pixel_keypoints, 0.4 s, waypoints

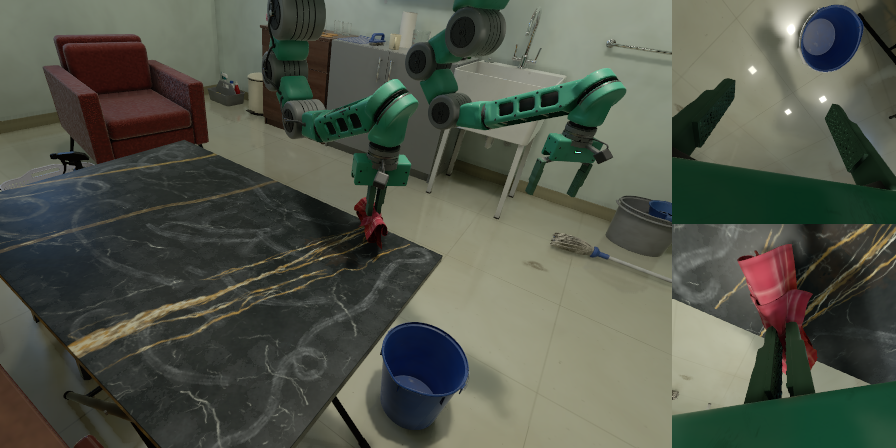R 81 -18 824, -10 83 55, -99 0 -17, 7. L 549 -86 939, -9 83 55, -99 -4 -11, 104. Base. Camera 1244, 9 -83 -55

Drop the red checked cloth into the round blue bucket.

R558402483552478483543477485 L734382500 B500500500
